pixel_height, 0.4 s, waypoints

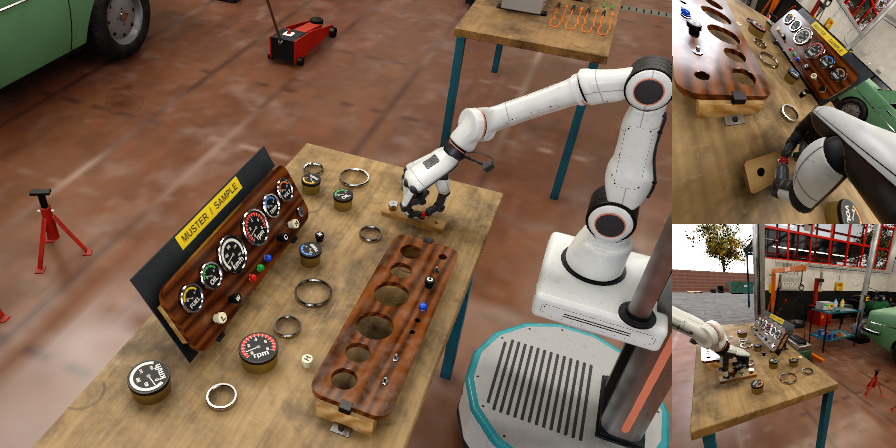R 271 1092 1410, 1 100 0, -96 1 -29, 2, tips 25 48 154, 26 81 157, 9 61 100, -14 57 89, -30 57 80. Base. Camera 1114, 2 62 78, 100 -3 0

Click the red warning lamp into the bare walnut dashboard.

R422210040500500500498t500503499i500497499m500500494r500501495l500501495 B500500500
